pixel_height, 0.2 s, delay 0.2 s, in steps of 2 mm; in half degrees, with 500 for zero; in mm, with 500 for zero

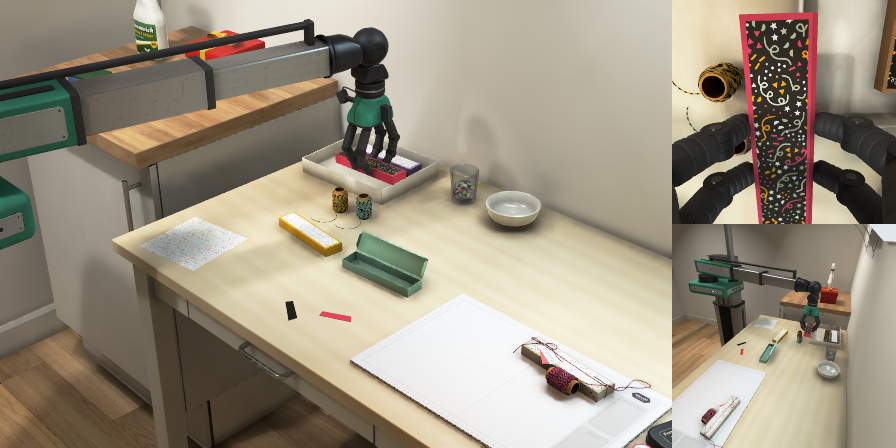R 49 927 1917, 0 100 0, 70 0 72, 35, tips 18 -26 146, 18 25 146, -18 25 146, -18 -26 146. Camera 1790, -1 49 87, 100 2 0

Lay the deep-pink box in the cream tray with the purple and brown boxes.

R359144431500500500485t500506498i500490497m500491497r500510498
